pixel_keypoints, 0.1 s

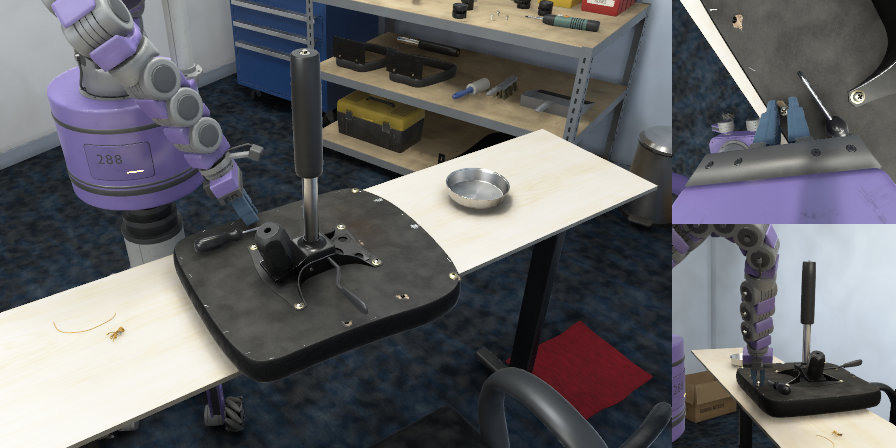R -183 -20 1355, 41 72 56, 15 56 -82, 15. Base. Camera 826, -1 -82 -57

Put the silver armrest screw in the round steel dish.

R385421500413479498414490502 B500500500
